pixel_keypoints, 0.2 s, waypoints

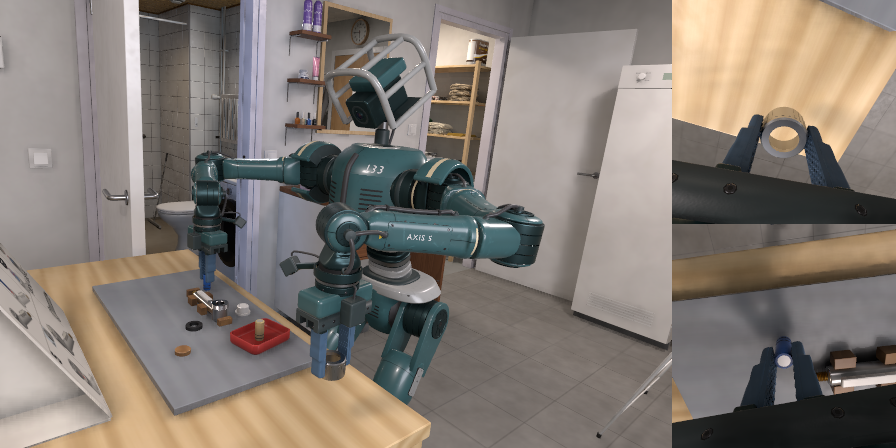R -321 129 1123, -7 97 24, 71 21 -67, 17. L -7 206 676, -7 97 24, 70 -13 70, 43. Base. Camera 467, 7 -97 -24

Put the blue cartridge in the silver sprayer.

R371501498369569493373573503 L500591500507694495482712505 B500500500
